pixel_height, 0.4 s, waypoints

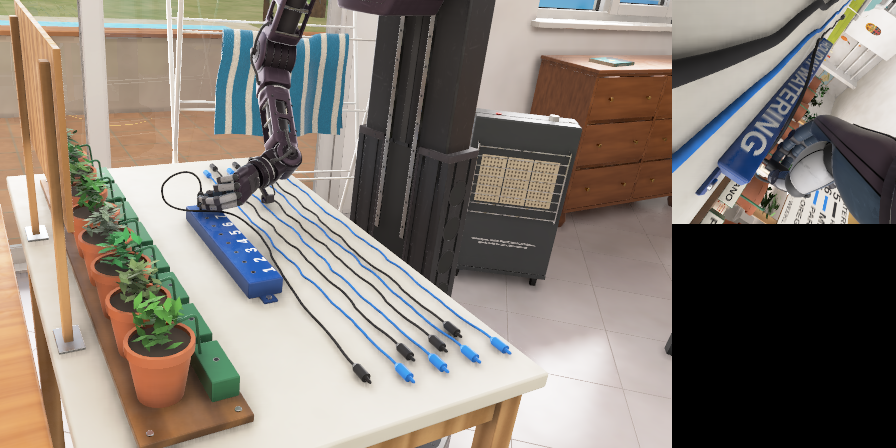R -212 482 1164, -95 19 -23, 24 1 -97, 8, tips 13 29 104, 20 50 105, 5 50 105, -9 36 47, -19 35 42. Base. Camera 536, 4 40 92, 100 -9 0

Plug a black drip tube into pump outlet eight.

R203200050502500497492t504531484i497485494m499485492r500499500l501499501 B500500500
